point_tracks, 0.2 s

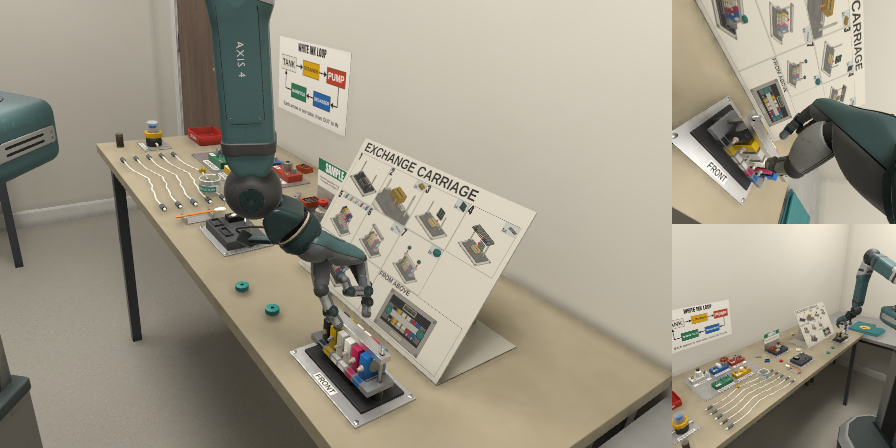R 23 133 756, 23 97 5, 82 -22 53, 22, tips 15 21 125, 16 73 126, 7 44 66. Base. Camera 541, 7 -90 -42
0: (332.1, 234.4, 0.749)
1: (339.0, 317.7, 0.744)
2: (361.8, 308.7, 0.767)
3: (0.015, 0.021, 0.125)
4: (0.016, 0.073, 0.126)
5: (0.007, 0.044, 0.066)
base: (0.000, 0.000, 0.000)

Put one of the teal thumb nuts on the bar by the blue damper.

0: (306.4, 223.0, 0.783)
1: (323.0, 301.5, 0.773)
2: (344.1, 290.3, 0.801)
3: (0.016, 0.019, 0.125)
4: (0.016, 0.076, 0.126)
5: (0.006, 0.043, 0.073)
